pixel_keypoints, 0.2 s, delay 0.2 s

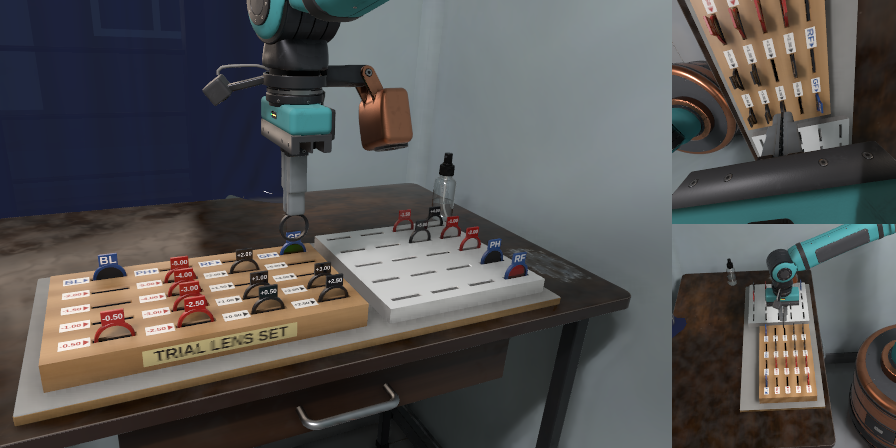R -51 -25 629, -4 93 36, -41 -34 85, 2. Camera 338, 4 -94 -35

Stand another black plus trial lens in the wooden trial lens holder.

R413330463416489468412481463
